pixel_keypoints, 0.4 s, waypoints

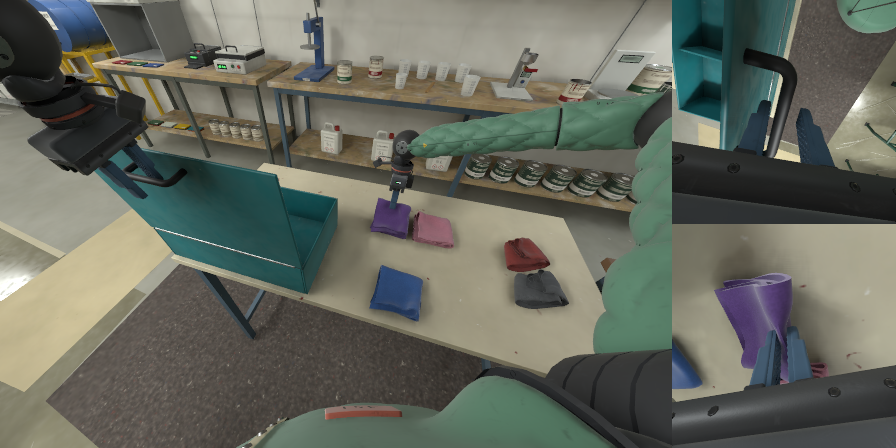R 204 -70 837, -7 83 56, 30 -52 80, 9. L -324 -69 399, 5 57 82, -30 79 -53, 29. Base. Head -12 46. Camera 627, 0 -69 -72

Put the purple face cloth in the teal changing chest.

R562370296553433324554430316 L244340502 E500500
